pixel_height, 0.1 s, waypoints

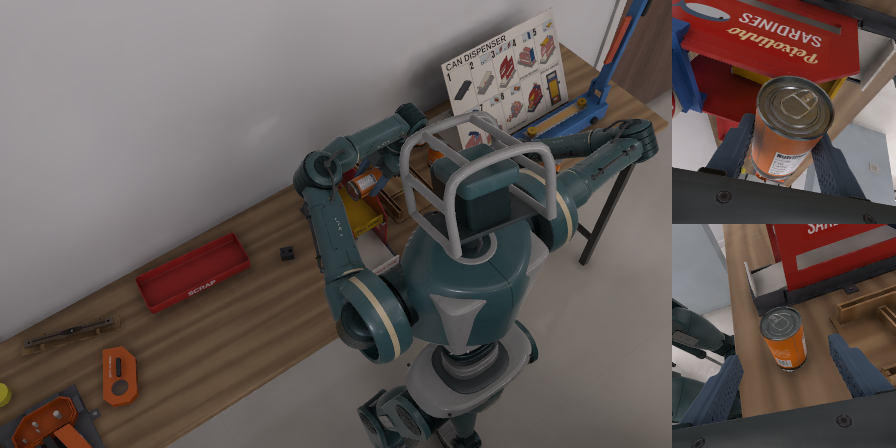R 260 1469 1098, -78 50 -37, -43 0 90, 80. L 23 1327 1061, -48 86 -18, 55 14 -82, 52. Base. Camera 1582, -3 82 58, 100 4 0

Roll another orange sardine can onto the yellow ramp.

R456202113500499499500 L366182255501500499490 B500500500
